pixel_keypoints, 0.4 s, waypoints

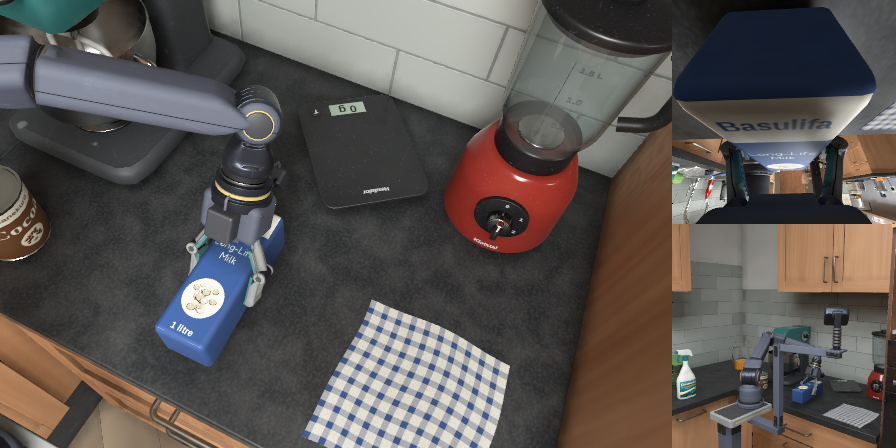R -140 74 654, -25 83 51, 91 38 -17, 67. Camera 1595, 7 -54 -84

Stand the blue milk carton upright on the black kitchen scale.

R408381349376476414437517417
